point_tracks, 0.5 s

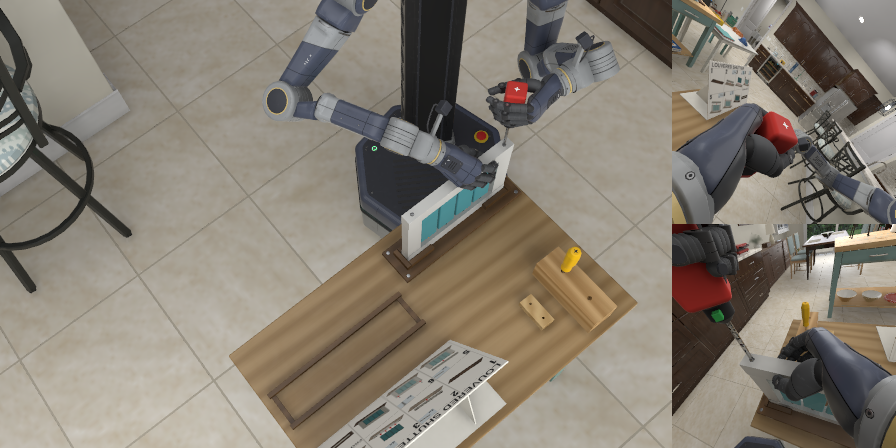R 340 -144 1737, 62 -12 78, 61 69 -38, 20, tips 16 30 124, 22 65 125, 5 65 125, -12 65 122, -28 65 109. L 325 -261 1578, -97 -9 25, 19 -89 41, 3, tips 16 -32 122, 20 -55 124, 5 -47 121, -12 -52 120, -27 -66 108. Base. Camera 1779, -8 -41 -91
0: (458.4, 163.0, 1.644)
1: (478.4, 153.8, 1.744)
2: (490.5, 165.5, 1.729)
3: (0.016, 0.030, 0.124)
4: (0.022, 0.065, 0.125)
5: (0.005, 0.065, 0.125)
6: (-0.012, 0.065, 0.122)
7: (-0.028, 0.065, 0.109)
10: (552.2, 99.7, 1.548)
11: (492.6, 92.3, 1.583)
12: (491.5, 101.7, 1.573)
13: (0.016, -0.032, 0.122)
14: (0.020, -0.055, 0.124)
15: (0.005, -0.047, 0.121)
16: (-0.012, -0.052, 0.120)
17: (-0.027, -0.066, 0.108)
base: (0.000, 0.000, 0.000)

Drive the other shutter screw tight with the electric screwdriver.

0: (458.4, 163.4, 1.645)
1: (480.4, 156.4, 1.744)
2: (488.0, 163.8, 1.734)
3: (0.017, 0.059, 0.112)
4: (0.021, 0.049, 0.120)
5: (0.005, 0.057, 0.122)
6: (-0.012, 0.060, 0.120)
7: (-0.027, 0.062, 0.109)
10: (551.9, 100.9, 1.552)
11: (492.4, 93.9, 1.585)
12: (491.4, 101.9, 1.577)
13: (0.015, -0.049, 0.117)
14: (0.020, -0.042, 0.120)
16: (-0.012, -0.050, 0.119)
17: (-0.027, -0.065, 0.108)
